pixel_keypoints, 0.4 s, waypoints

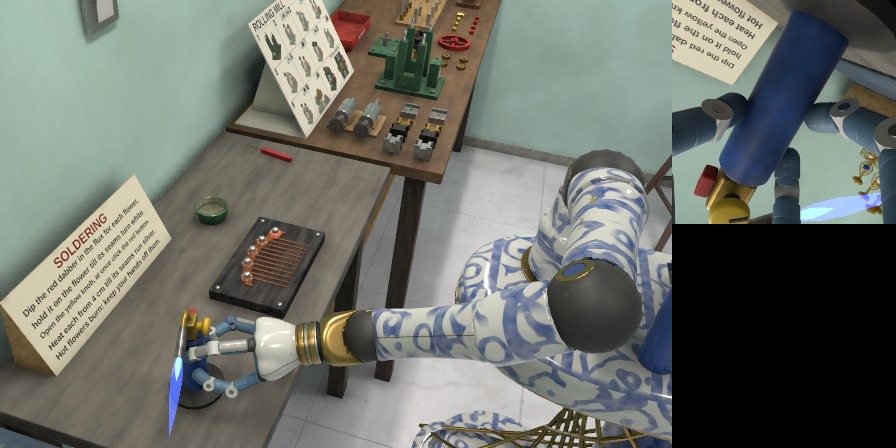R -198 192 937, -98 15 10, 2 63 -78, 37, tips 0 -34 146, 19 12 144, -19 13 145. Base. Camera 821, 6 -79 -61

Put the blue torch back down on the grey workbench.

R443685503364685497360719510t500519493i501488498m500488497 B500500500
